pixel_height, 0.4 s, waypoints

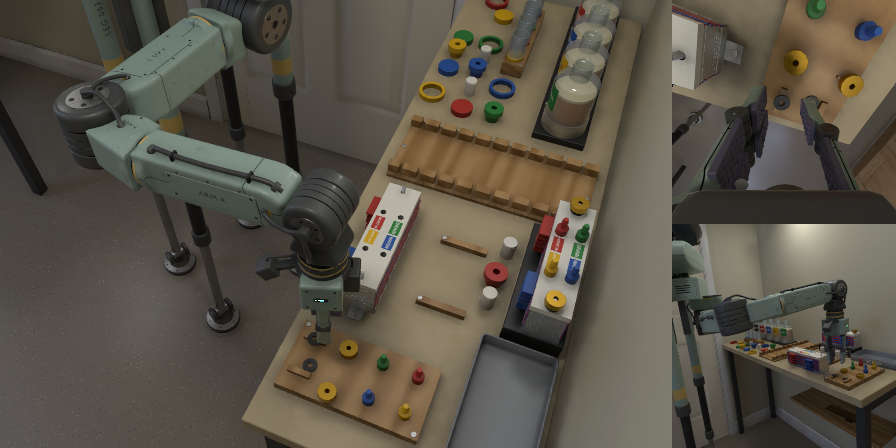R -21 802 463, 0 100 0, -7 0 -100, 32. Base. Camera 889, -1 78 62, 100 1 0

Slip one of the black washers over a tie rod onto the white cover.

R312329053500539500500 B500500500
